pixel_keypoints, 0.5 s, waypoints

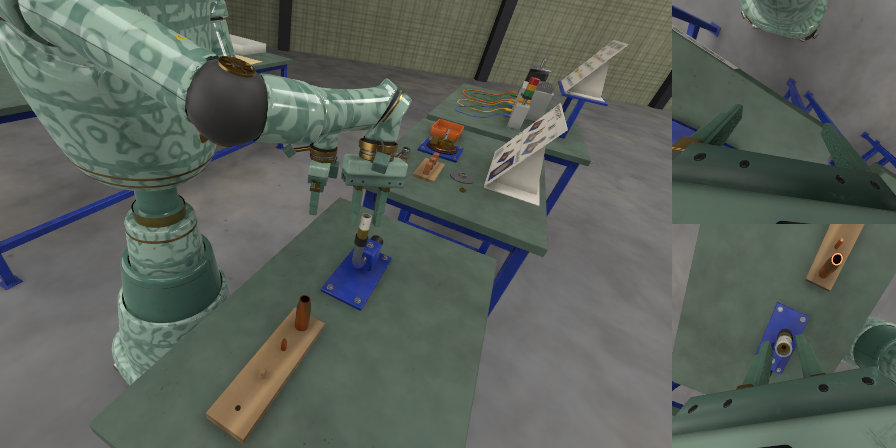R 59 -10 657, -12 91 40, -98 -3 -22, 34. L -52 -70 912, -14 80 58, 11 -57 81, 110. Base. Camera 1376, 14 -80 -58

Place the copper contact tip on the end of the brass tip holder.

R529384390530483410506484398 L485401500 B500500500
